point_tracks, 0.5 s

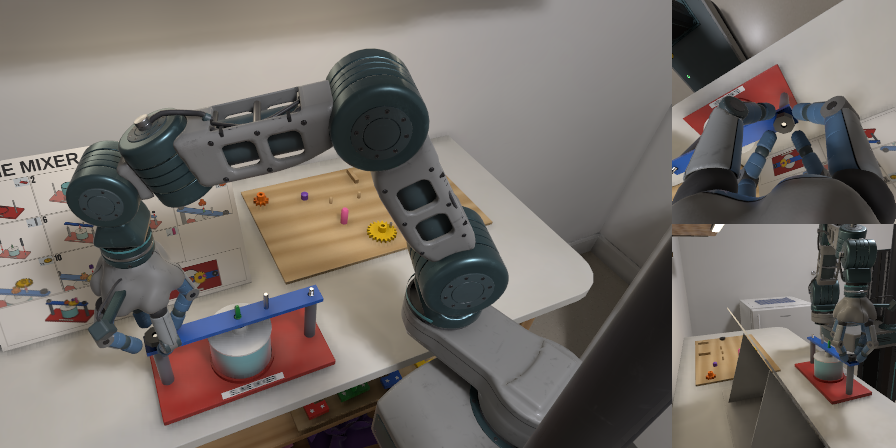R -256 152 703, -6 74 67, -67 -53 53, 38, tips 0 -29 158, 28 0 157, 0 29 157, -28 0 157. Base. Camera 736, 6 -74 -66
0: (135.4, 272.9, 0.623)
1: (162.9, 344.3, 0.688)
2: (143.3, 317.7, 0.718)
3: (0.000, -0.029, 0.158)
4: (0.028, 0.000, 0.157)
5: (0.000, 0.029, 0.157)
6: (-0.028, 0.000, 0.157)
base: (0.000, 0.000, 0.000)

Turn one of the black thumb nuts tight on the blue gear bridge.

0: (135.5, 272.9, 0.623)
1: (174.2, 327.7, 0.709)
2: (131.1, 333.7, 0.697)
3: (0.000, -0.028, 0.157)
5: (0.000, 0.028, 0.157)
